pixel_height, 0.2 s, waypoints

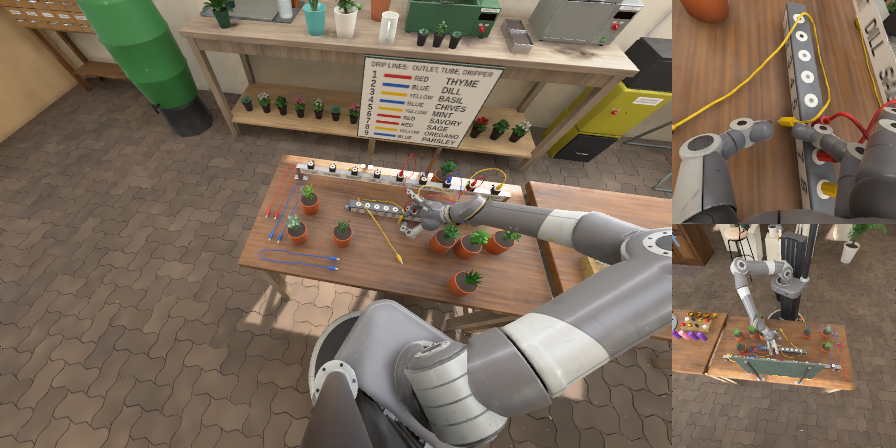R 286 811 476, -57 75 32, 30 -18 94, 21, tips 0 -25 158, 30 123 159, 0 20 159, -30 125 155. Base. Head 35 61. Camera 857, 0 87 49, 100 0 0

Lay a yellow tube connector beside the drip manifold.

R401218043498477500503t500500500i500500499m500503501r500496504 B500500500
